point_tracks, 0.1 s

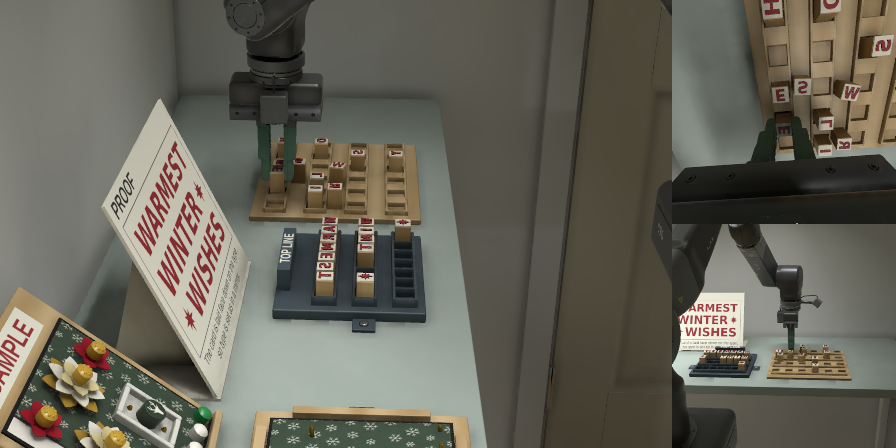R -73 -69 1407, -1 90 44, 100 2 -3, 17. Base. Camera 597, 1 -90 -44
0: (275.3, 77.1, 1.354)
1: (262.0, 167.9, 1.408)
2: (291.3, 168.6, 1.407)
base: (0.000, 0.000, 0.000)

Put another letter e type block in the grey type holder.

0: (275.5, 59.1, 1.344)
1: (264.9, 151.4, 1.397)
2: (288.9, 151.9, 1.396)
